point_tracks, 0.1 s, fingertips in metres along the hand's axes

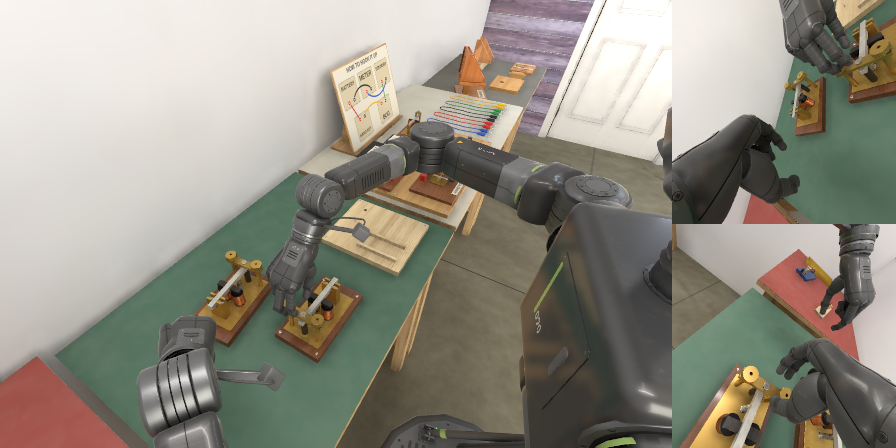R -74 156 706, 0 74 67, -55 56 -62, 30, tips 15 24 124, 24 69 125, 6 70 125, -10 41 66, -21 39 60. L -228 224 576, -33 65 69, 14 75 -64, 25, tips 15 -19 124, 15 -74 125, 6 -44 75, -10 -40 66, -21 -39 60. Base. Camera 713, 0 -75 -66
0: (293.6, 260.7, 0.626)
1: (305.6, 292.1, 0.722)
2: (290.3, 309.6, 0.691)
3 thumb: (0.015, 0.024, 0.124)
4 index: (0.024, 0.069, 0.125)
5 middle: (0.006, 0.070, 0.125)
6 ring: (-0.010, 0.041, 0.066)
7 little: (-0.021, 0.039, 0.060)
10: (201.2, 327.2, 0.493)
11: (195.0, 373.4, 0.562)
12: (197.9, 346.1, 0.590)
13 thumb: (0.015, -0.019, 0.124)
14 index: (0.015, -0.074, 0.125)
15 middle: (0.006, -0.044, 0.075)
16 ring: (-0.010, -0.040, 0.066)
17 little: (-0.021, -0.039, 0.060)
base: (0.000, 0.000, 0.000)

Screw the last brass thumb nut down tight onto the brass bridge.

0: (283.7, 256.1, 0.635)
1: (295.1, 287.0, 0.732)
2: (283.1, 305.5, 0.698)
10: (201.0, 327.4, 0.493)
11: (194.9, 373.7, 0.561)
12: (197.8, 346.3, 0.590)
15 middle: (0.007, -0.043, 0.074)
